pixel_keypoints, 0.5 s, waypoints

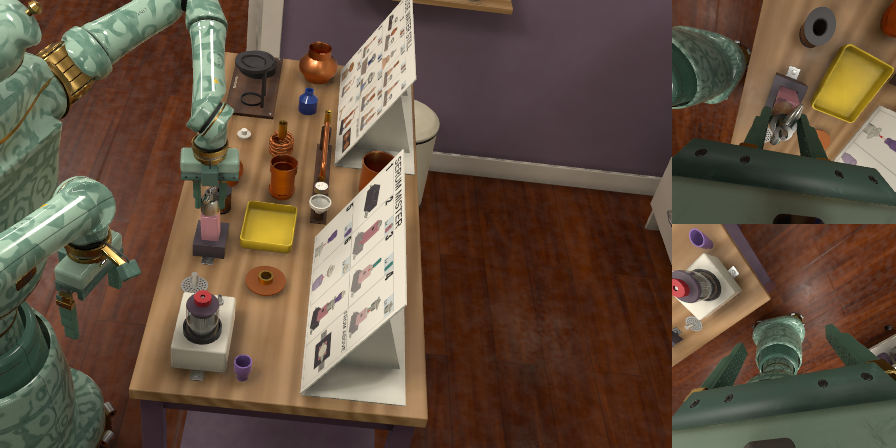R -380 128 1405, -11 74 66, -37 59 -72, 110. L -254 -46 1799, -10 73 68, 99 1 13, 36. Base. Camera 2066, 11 -74 -66

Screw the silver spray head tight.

R253537500 L374393502378474491370454512
